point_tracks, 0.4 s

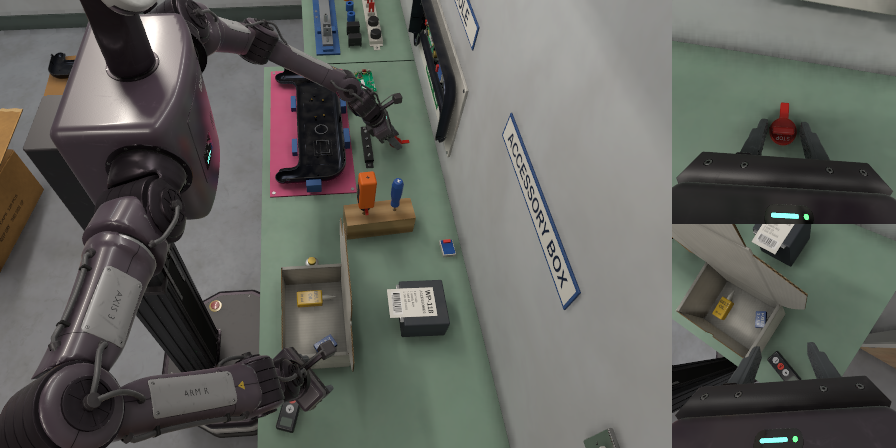R -42 305 1007, 27 22 94, 65 68 -35, 66. L 193 -271 1600, 57 39 73, 14 82 -55, 46. Base. Camera 1189, 0 -56 -83
0: (293.3, 378.4, 0.894)
1: (300.8, 357.7, 1.022)
2: (327.9, 391.0, 0.992)
10: (376.3, 118.2, 1.513)
11: (397.4, 146.1, 1.582)
12: (393.1, 131.2, 1.619)
base: (0.000, 0.000, 0.000)

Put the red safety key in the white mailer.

0: (293.3, 378.4, 0.894)
1: (300.8, 357.7, 1.022)
2: (327.9, 390.9, 0.992)
10: (375.7, 116.5, 1.507)
11: (396.5, 143.3, 1.579)
12: (392.9, 130.9, 1.609)
